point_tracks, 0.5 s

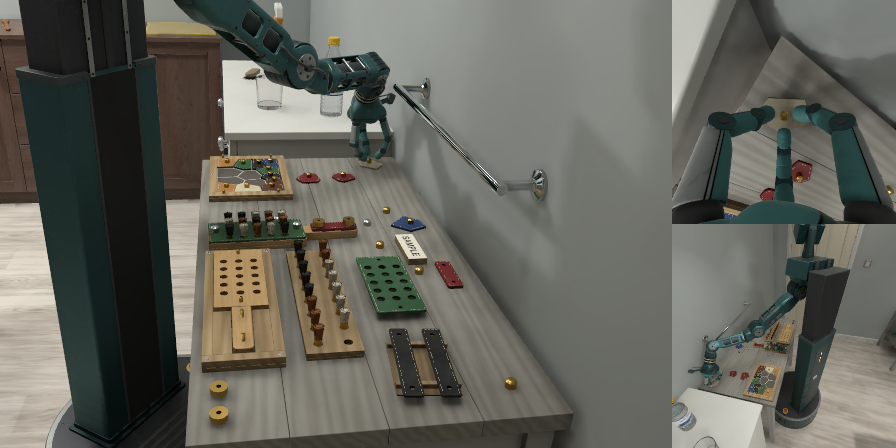R 86 -181 1653, 9 88 47, 25 43 -87, 25, tips 0 -21 152, 18 11 152, -18 10 152. Base. Camera 576, 5 -90 -43
0: (365.4, 107.1, 1.597)
1: (366.0, 149.3, 1.672)
2: (371.1, 155.3, 1.633)
3: (0.000, -0.021, 0.152)
4: (0.018, 0.011, 0.152)
5: (-0.018, 0.010, 0.152)
base: (0.000, 0.000, 0.000)

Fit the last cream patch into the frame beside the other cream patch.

0: (365.7, 110.9, 1.603)
1: (366.4, 154.2, 1.671)
2: (370.1, 158.2, 1.643)
3: (0.000, -0.015, 0.152)
4: (0.011, 0.007, 0.152)
5: (-0.012, 0.007, 0.152)
base: (0.000, 0.000, -0.001)
